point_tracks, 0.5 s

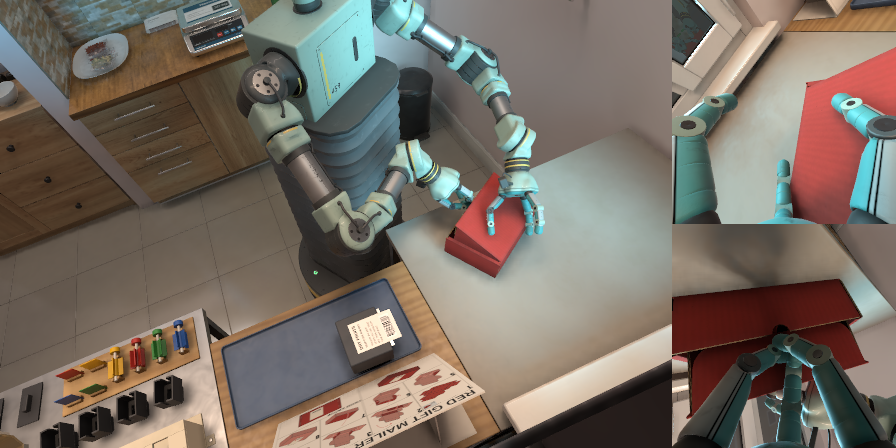R 374 -56 1092, 78 49 39, 61 -73 -29, 6, tips 0 3 143, 9 -11 145, 14 6 138. L 475 15 1004, 1 100 -6, -96 3 28, 115, tips 0 67 146, 56 -33 147, -56 -33 147. Base. Camera 1802, -16 -55 -82
0: (439.4, 180.4, 1.045)
1: (464.6, 206.6, 1.096)
2: (471.2, 199.7, 1.088)
3: (0.000, 0.003, 0.143)
4: (0.009, -0.011, 0.145)
5: (0.014, 0.006, 0.138)
10: (516.5, 182.8, 1.011)
11: (490.3, 229.4, 1.023)
12: (547.3, 228.2, 0.986)
13: (0.000, 0.067, 0.146)
14: (0.056, -0.033, 0.147)
15: (-0.056, -0.033, 0.147)
base: (0.000, 0.000, 0.000)

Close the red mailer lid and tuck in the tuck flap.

0: (439.9, 182.4, 1.049)
1: (465.6, 207.7, 1.099)
2: (470.7, 202.5, 1.094)
3: (0.000, -0.004, 0.146)
4: (0.004, 0.001, 0.146)
5: (-0.005, 0.003, 0.146)
10: (512.7, 183.8, 1.021)
11: (489.0, 230.9, 1.033)
12: (545.8, 227.3, 0.987)
13: (0.000, 0.066, 0.147)
14: (0.057, -0.033, 0.147)
15: (-0.057, -0.031, 0.147)
